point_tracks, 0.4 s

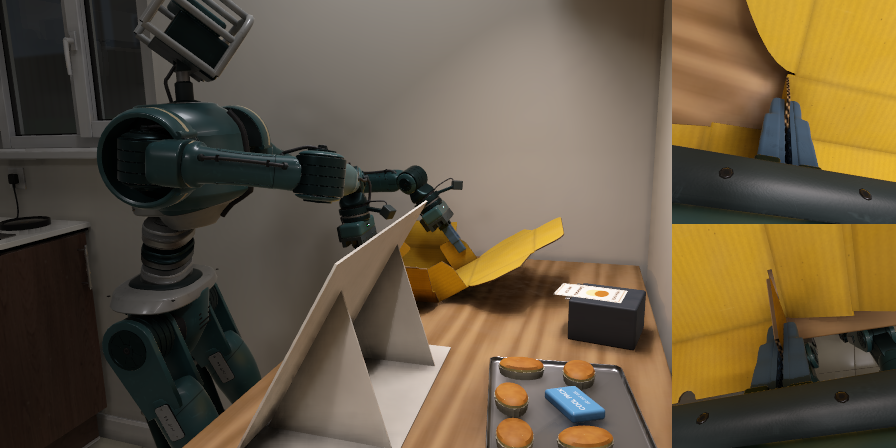R 69 108 1336, 19 97 15, -34 21 -92, 2. L 315 57 1501, 58 81 -3, -33 20 -92, 2. Base. Camera 431, -4 -98 -20
0: (355.6, 219.4, 1.319)
1: (366.9, 269.7, 1.347)
2: (364.1, 272.5, 1.326)
10: (431.6, 207.1, 1.505)
11: (458.8, 246.7, 1.491)
12: (460.0, 244.6, 1.511)
base: (0.000, 0.000, 0.000)

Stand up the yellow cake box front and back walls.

0: (378.3, 223.2, 1.303)
1: (376.1, 274.0, 1.340)
2: (373.4, 276.5, 1.321)
10: (421.6, 211.6, 1.516)
11: (447.7, 251.4, 1.502)
12: (449.1, 249.6, 1.520)
